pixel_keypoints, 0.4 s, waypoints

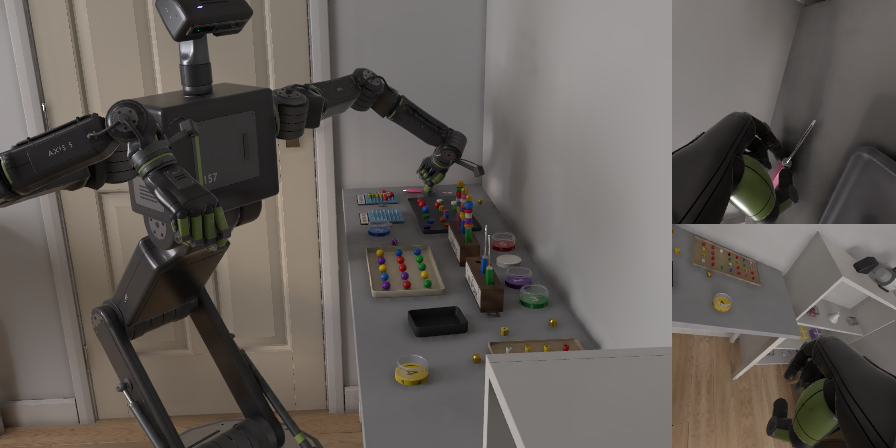R -209 43 1158, 5 94 34, 82 16 -55, 13, tips 17 27 106, 18 67 107, 7 44 74, -10 40 66, -21 39 60. L 258 -90 2191, -49 77 41, -24 34 -91, 2, tips 18 -34 106, 18 -58 108, 7 -43 67, -10 -40 59, -21 -39 54. Base. Camera 660, -4 -94 -34

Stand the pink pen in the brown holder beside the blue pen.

R357429500357536501375542499t500499500i500500500m500500500r500501500l500500500 L608396497586446499587444495t501496498i501504498m500499496r500499498l500498497 B500500500
